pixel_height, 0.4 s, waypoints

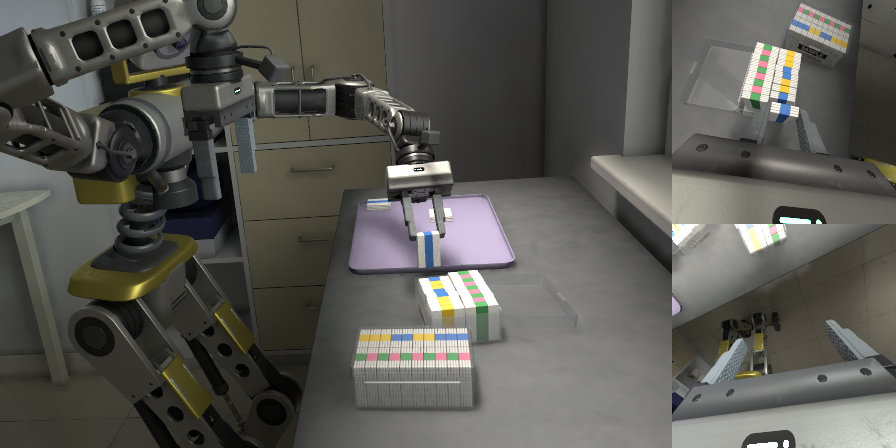R -152 210 822, 0 100 0, -24 0 -97, 110. L 120 392 1055, 3 71 -71, -100 0 -4, 37. Base. Camera 518, -3 33 94, 100 8 0

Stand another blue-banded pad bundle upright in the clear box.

R230175309 L429253096500500500499 B500500500
